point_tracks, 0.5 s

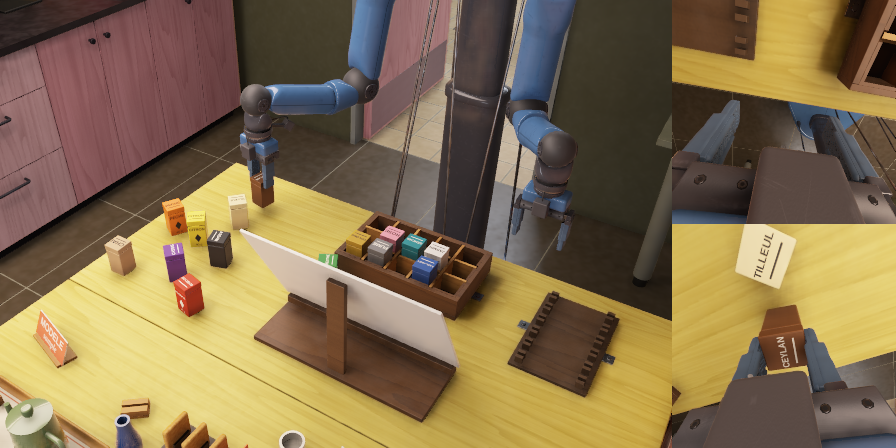R -192 -117 1786, 0 80 60, -72 -42 56, 44. L 455 26 1552, 0 80 60, -84 -32 44, 94. Base. Camera 1074, 0 -80 -60
0: (257.7, 137.0, 1.714)
1: (268.9, 182.4, 1.768)
2: (252.7, 173.1, 1.803)
10: (547.3, 189.9, 1.481)
11: (513.4, 226.1, 1.577)
12: (562.5, 242.9, 1.527)
base: (0.000, 0.000, 0.000)

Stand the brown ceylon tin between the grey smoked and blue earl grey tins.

0: (283.9, 124.2, 1.639)
1: (289.6, 174.0, 1.684)
2: (279.3, 162.8, 1.729)
10: (547.5, 190.0, 1.481)
11: (513.6, 226.1, 1.577)
12: (562.7, 242.9, 1.527)
